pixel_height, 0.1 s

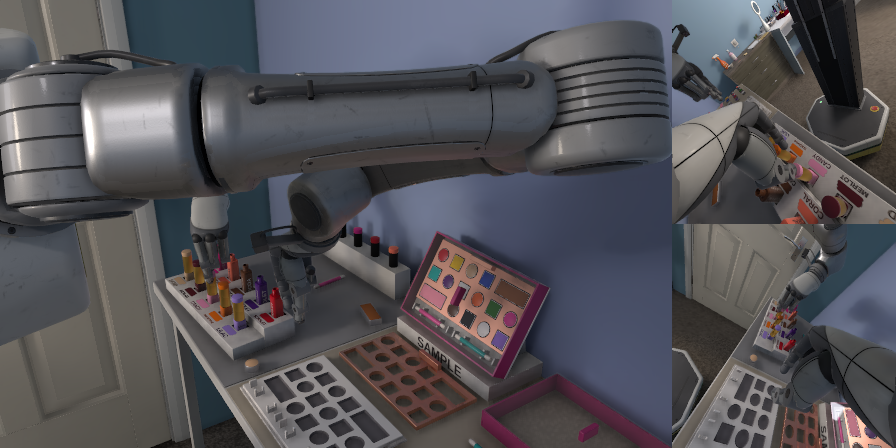R -75 452 756, 0 100 0, -40 0 92, 14, tips 15 30 134, 16 72 136, 7 47 80, -11 43 71. L -250 513 996, 0 100 3, -20 -3 98, 14, tips 15 -29 134, 16 -72 135, 6 -46 80, -11 -44 71. Camera 614, -1 39 92, 100 3 0

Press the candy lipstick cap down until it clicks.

R293305161500500500499t500500500i500499500m500500500r500500500 L208267103497500500501t500501501i500501500m500500501r500500500
